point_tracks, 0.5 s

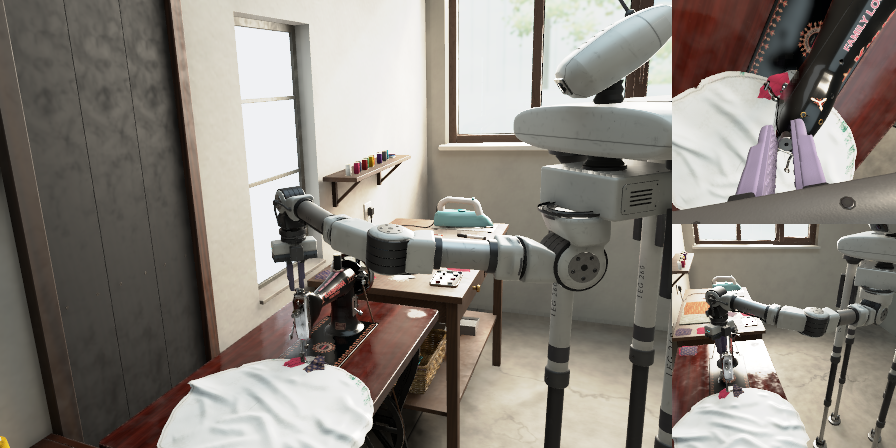R -102 158 1434, 5 97 23, 97 -11 23, 14. Camera 1467, -5 -97 -24
0: (292.4, 239.3, 1.406)
1: (289.2, 284.9, 1.430)
2: (302.2, 283.1, 1.438)

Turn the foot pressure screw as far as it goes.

0: (291.7, 239.3, 1.404)
1: (286.1, 285.8, 1.423)
2: (304.0, 282.3, 1.441)
